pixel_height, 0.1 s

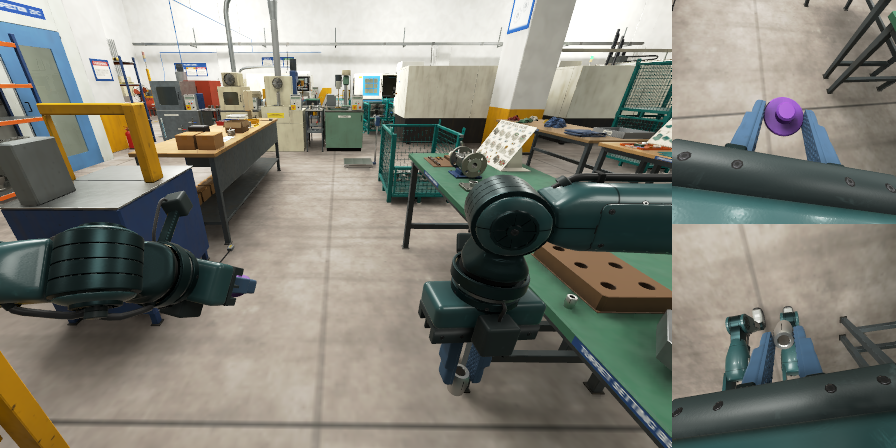R 152 315 239, 0 100 0, 100 0 6, 23. L -157 276 360, 22 65 73, 96 0 -29, 42. Base. Head 0 26. Camera 527, 0 44 90, 100 0 0

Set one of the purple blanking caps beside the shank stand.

R460369213500500500477 L233282251500500500490 B504500494
